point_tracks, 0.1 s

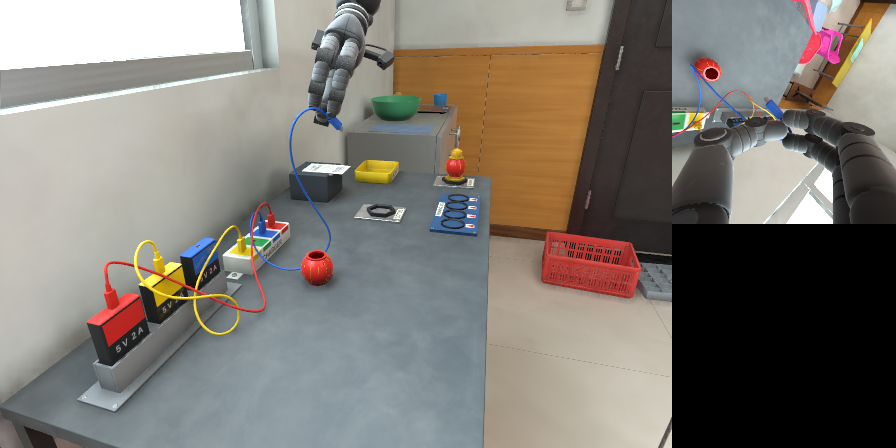R -21 -166 632, -24 89 -40, 13 -38 -92, 0, tips 0 -7 159, 15 7 161, -15 9 159. Base. Camera 397, -3 -91 -40
0: (339.8, 54.1, 0.680)
1: (320.6, 116.3, 0.641)
2: (322.0, 108.1, 0.623)
3: (0.000, -0.007, 0.159)
4: (0.015, 0.007, 0.161)
5: (-0.015, 0.009, 0.159)
base: (0.000, 0.000, 0.000)

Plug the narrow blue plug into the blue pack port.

0: (307.0, 69.1, 0.684)
1: (277.6, 120.5, 0.626)
2: (280.4, 111.0, 0.609)
3: (0.000, -0.005, 0.157)
4: (0.015, 0.002, 0.159)
5: (-0.015, 0.008, 0.159)
